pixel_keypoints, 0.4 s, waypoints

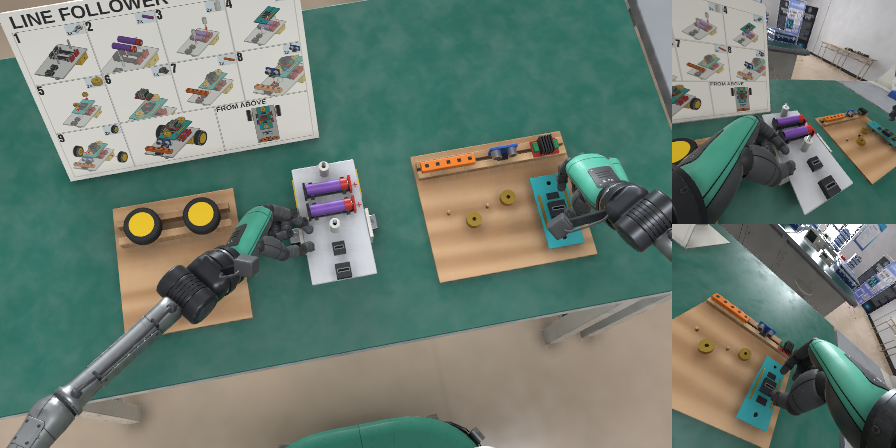R 355 -40 1121, 0 31 95, -17 -94 30, 15, tips 15 26 125, 15 68 126, 7 44 74, -10 40 66, -21 39 59. L -46 21 1106, 75 16 64, 6 95 -30, 3, tips 16 -34 124, 15 -61 125, 6 -44 74, -10 -40 66, -21 -39 59. Base. Camera 1136, 0 -30 -95

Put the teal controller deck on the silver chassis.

R756415504734474504728446502t500500500i500499500m500500500r500500500l500500500 L405502507470534507469508508t491502499i499500500m500500500r500500501l500500500 B500500500
